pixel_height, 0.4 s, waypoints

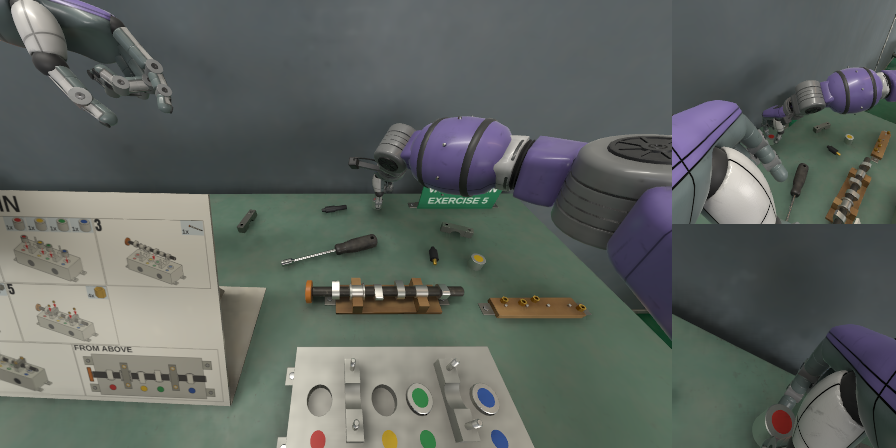R 119 377 516, 0 100 0, 17 0 99, 13, tips 15 27 124, 15 66 125, 7 44 65, -10 42 57. L -224 71 273, 49 77 -41, -64 0 -77, 25, tips 15 -19 125, 15 -75 125, 6 -43 74, -10 -40 66. Base. Head 0 42. Camera 412, 0 67 74, 100 0 0

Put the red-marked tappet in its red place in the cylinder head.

R373196081500500500487t501516495i502483495m500501498r500501499 L134105341500500500499t500500500i500500500m500500500r500500500 E500500
